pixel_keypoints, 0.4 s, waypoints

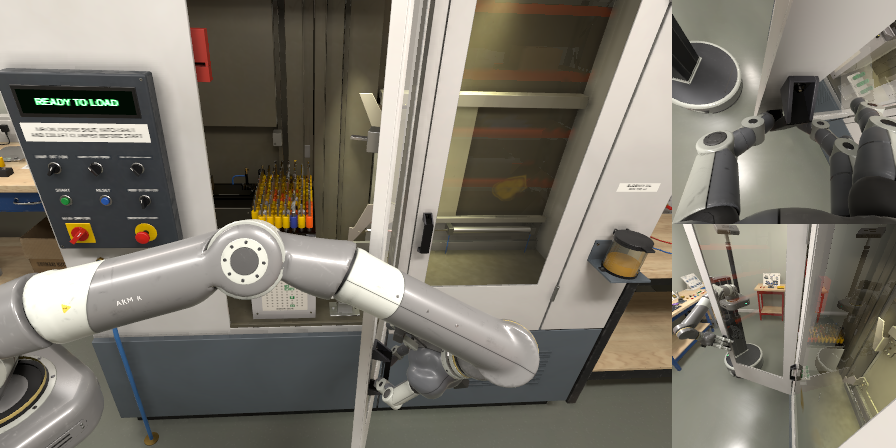R 104 296 794, -52 39 76, 43 -65 63, 28, tips 0 -25 175, 30 95 176, 0 26 178, -30 95 176. Base. Camera 1717, 3 -86 -51

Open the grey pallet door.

R596707495550743489561699503t500490500i500518490m500508500r500518490 B500500500
